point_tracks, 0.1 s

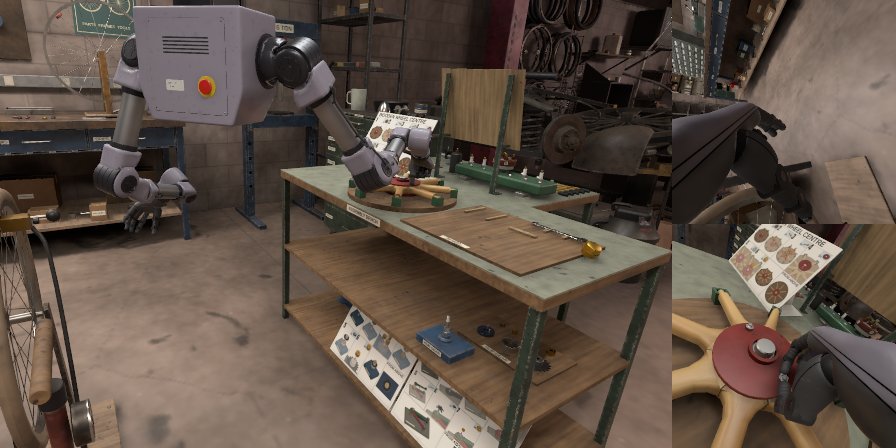R 285 -148 1573, -12 88 45, 41 -37 83, 1, tips 15 35 107, 22 58 109, 5 44 70, -11 40 62, -27 38 56. L -698 26 1539, -22 96 -18, 85 9 -52, 96, tips 15 12 123, 26 -105 124, 5 -106 125, -16 -106 122, -40 -102 103. Base. Camera 1232, 4 -94 -33
0: (418.2, 152.3, 1.518)
1: (410.9, 184.1, 1.564)
2: (412.3, 182.4, 1.581)
3: (0.015, 0.035, 0.107)
4: (0.022, 0.058, 0.109)
5: (0.005, 0.044, 0.070)
6: (-0.011, 0.040, 0.062)
7: (-0.027, 0.038, 0.056)
10: (152.9, 198.7, 1.561)
11: (153.1, 231.6, 1.509)
12: (133.6, 228.5, 1.570)
13: (0.015, 0.012, 0.123)
14: (0.026, -0.105, 0.124)
15: (0.005, -0.106, 0.125)
16: (-0.016, -0.106, 0.122)
17: (-0.040, -0.102, 0.103)
base: (0.000, 0.000, 0.000)

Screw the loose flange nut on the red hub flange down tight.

0: (417.6, 152.3, 1.518)
1: (409.5, 183.7, 1.566)
2: (413.3, 183.0, 1.577)
3: (0.016, 0.043, 0.105)
4: (0.021, 0.049, 0.105)
5: (0.005, 0.044, 0.067)
6: (-0.011, 0.041, 0.059)
7: (-0.027, 0.038, 0.055)
10: (152.9, 198.7, 1.562)
11: (153.0, 231.6, 1.509)
12: (133.6, 228.4, 1.570)
